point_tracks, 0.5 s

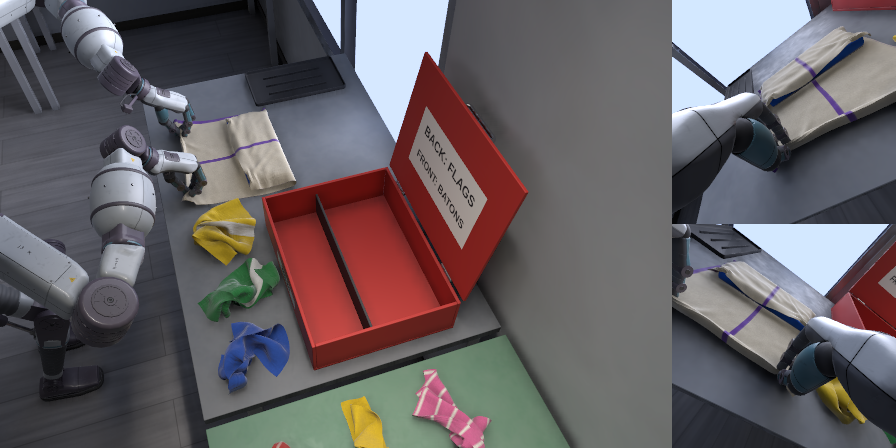R -416 -98 1641, 1 62 79, 94 -27 20, 0, tips 21 54 151, 29 70 154, 6 67 153. L -480 -285 1797, 1 61 79, -95 26 -19, 0, tips 22 -53 151, 30 -71 154, 6 -67 152. Base. Camera 1254, 0 -63 -78
0: (177.1, 157.6, 1.547)
1: (183.0, 188.8, 1.639)
2: (190.1, 187.0, 1.643)
3: (0.021, 0.054, 0.151)
4: (0.029, 0.070, 0.154)
5: (0.006, 0.067, 0.153)
10: (169.3, 99.5, 1.702)
11: (175.1, 130.8, 1.795)
12: (181.6, 129.4, 1.798)
13: (0.022, -0.053, 0.151)
14: (0.030, -0.071, 0.154)
15: (0.006, -0.067, 0.152)
base: (0.000, 0.000, 0.000)

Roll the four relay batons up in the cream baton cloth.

0: (184.5, 138.9, 1.506)
1: (190.1, 172.0, 1.599)
2: (197.3, 170.1, 1.603)
3: (0.025, 0.075, 0.141)
4: (0.029, 0.051, 0.146)
5: (0.007, 0.062, 0.150)
10: (175.8, 82.7, 1.666)
11: (181.4, 115.6, 1.758)
12: (188.0, 114.1, 1.762)
13: (0.025, -0.075, 0.141)
14: (0.029, -0.052, 0.146)
15: (0.006, -0.062, 0.150)
